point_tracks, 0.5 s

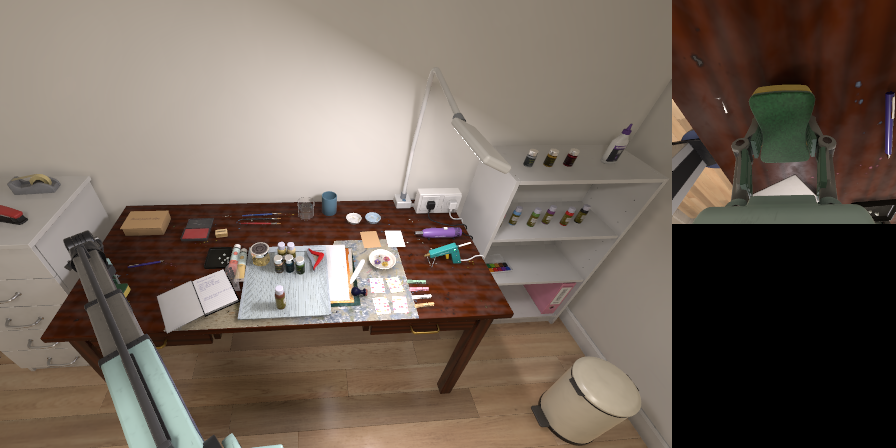R -789 236 1171, -3 76 65, 6 -64 76, 50. Base. Camera 1004, 3 -76 -65
0: (95.8, 267.2, 1.094)
1: (104.7, 298.4, 1.144)
2: (116.2, 282.5, 1.198)
base: (0.000, 0.000, 0.000)

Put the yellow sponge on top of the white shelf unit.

0: (66.5, 272.4, 0.968)
1: (79.2, 307.0, 1.020)
2: (91.1, 289.0, 1.072)
